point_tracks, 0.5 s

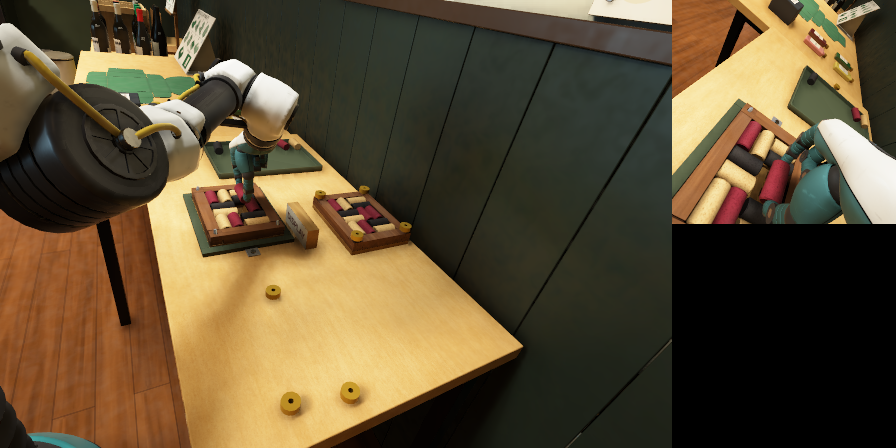R -187 -72 724, -15 83 53, -45 -53 72, 27, tips 15 18 124, 15 75 125, 6 45 63, -10 42 56, -22 42 51. Base. Camera 430, 15 -83 -53
0: (242.5, 129.0, 0.660)
1: (245.2, 192.6, 0.707)
2: (239.0, 181.7, 0.741)
3: (0.015, 0.018, 0.124)
4: (0.015, 0.075, 0.125)
5: (0.006, 0.045, 0.063)
6: (-0.010, 0.042, 0.056)
7: (-0.022, 0.042, 0.051)
base: (0.000, 0.000, 0.000)

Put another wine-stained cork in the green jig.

0: (243.2, 129.3, 0.666)
1: (244.7, 190.7, 0.718)
2: (240.5, 183.5, 0.740)
3: (0.016, 0.038, 0.120)
4: (0.017, 0.055, 0.121)
5: (0.006, 0.044, 0.063)
6: (-0.011, 0.043, 0.056)
7: (-0.021, 0.041, 0.051)
base: (0.001, 0.000, 0.000)
